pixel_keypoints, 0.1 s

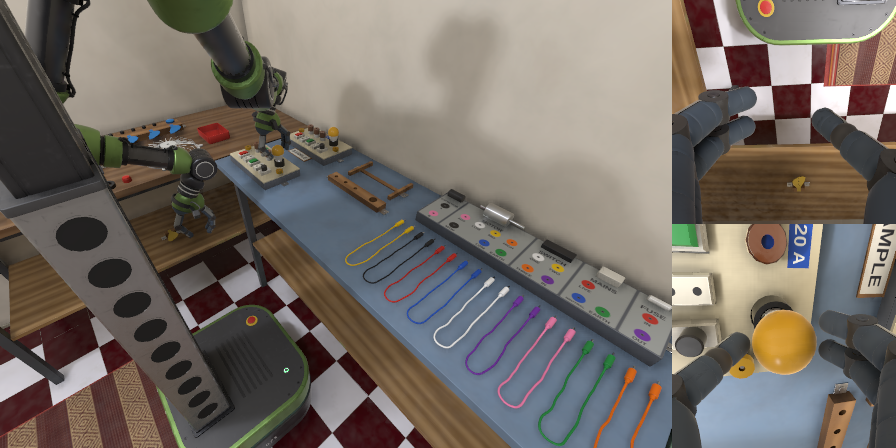R -211 -266 1108, 15 63 76, 66 -64 40, 49, tips 0 -34 145, 12 33 147, -12 33 146. L -449 21 1011, 0 76 65, -84 35 -41, 40, tips 0 29 145, 12 -28 147, -12 -28 146. Base. Camera 1413, 0 -76 -65

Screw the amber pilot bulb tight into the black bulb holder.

R434346495439400490443378508t500500500m500500500 L352464500352514498373502502t500500500i500500500m500500500 B500500500
